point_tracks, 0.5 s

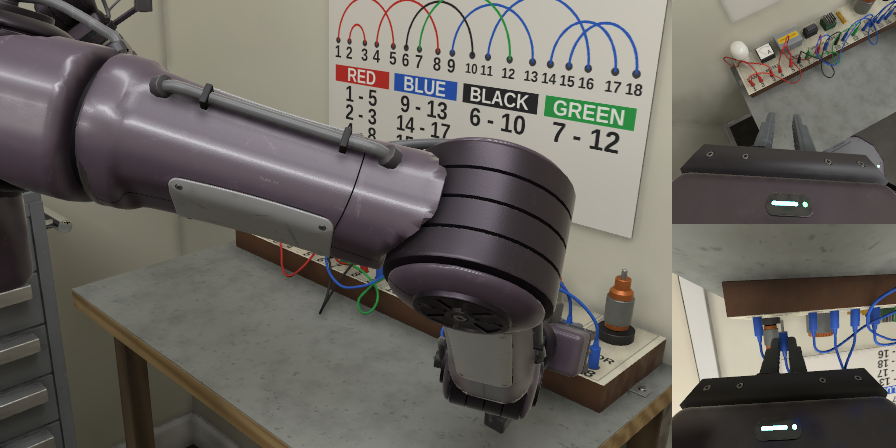R 283 130 900, 59 1 81, -79 -21 58, 12. L -271 -167 1125, 54 71 46, 20 42 -88, 24. Base. Camera 512, 0 -94 -34
0: (528.1, 340.7, 0.803)
1: (577.5, 332.5, 0.890)
2: (552.7, 324.9, 0.909)
10: (105.9, 51.0, 1.070)
11: (158.7, 119.0, 1.106)
12: (159.1, 110.6, 1.145)
base: (0.000, 0.000, 0.000)

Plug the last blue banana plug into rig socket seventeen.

0: (529.3, 339.4, 0.804)
1: (574.1, 330.0, 0.895)
2: (558.2, 325.2, 0.906)
10: (105.8, 50.8, 1.070)
11: (158.6, 118.7, 1.105)
12: (159.0, 110.4, 1.144)
